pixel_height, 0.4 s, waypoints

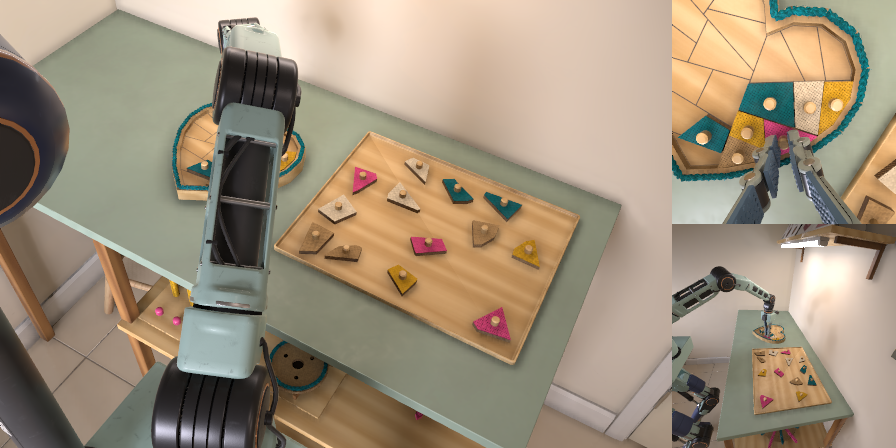R -130 916 951, 1 100 0, 98 -1 20, 13. Base. Camera 974, 3 75 66, 100 -4 0

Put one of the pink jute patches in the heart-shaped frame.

R251164052500500500487
